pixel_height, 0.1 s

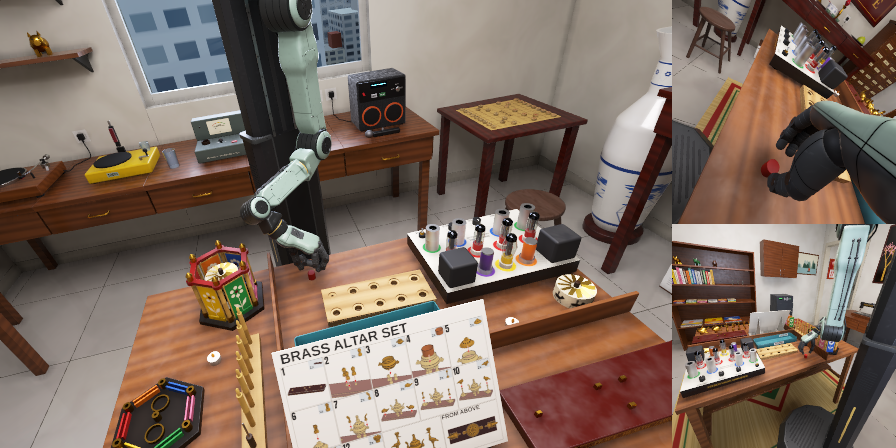R -165 762 890, 0 100 0, 100 0 -9, 38, tips 20 27 149, 30 85 150, 8 84 149, -13 48 80. Base. Camera 818, -6 56 82, 99 10 0

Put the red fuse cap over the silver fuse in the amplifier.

R309264056500500500493t500501500i500499500m499500500r500501500 B500500500
